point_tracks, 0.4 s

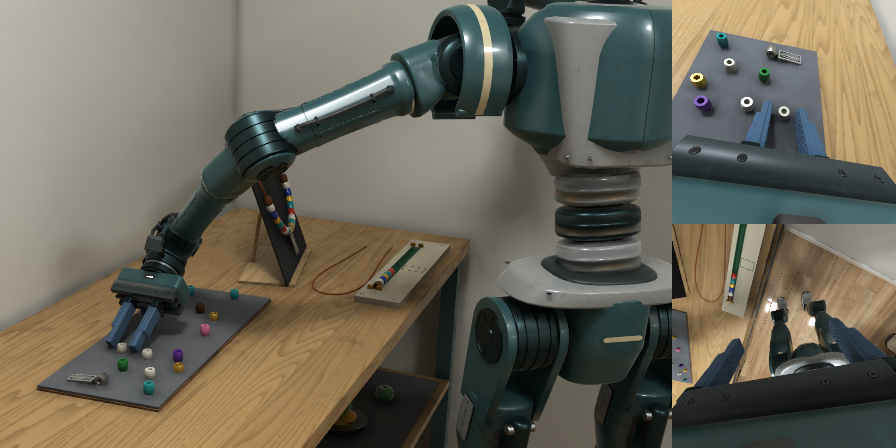R 290 -218 1626, -4 96 28, 97 -4 24, 110. L -324 180 1395, -30 75 -58, -94 -12 33, 30. Base. Camera 601, 4 -96 -28
0: (502.9, 33.0, 1.592)
1: (463.1, 101.3, 1.610)
2: (530.3, 101.1, 1.641)
10: (156.4, 278.3, 1.465)
11: (109.9, 337.4, 1.403)
12: (138.1, 342.7, 1.386)
base: (0.000, 0.000, 0.000)

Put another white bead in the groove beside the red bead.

0: (502.8, 33.0, 1.592)
1: (463.0, 101.3, 1.610)
2: (530.3, 101.1, 1.641)
10: (156.3, 278.8, 1.465)
11: (114.8, 338.9, 1.400)
12: (133.0, 342.3, 1.389)
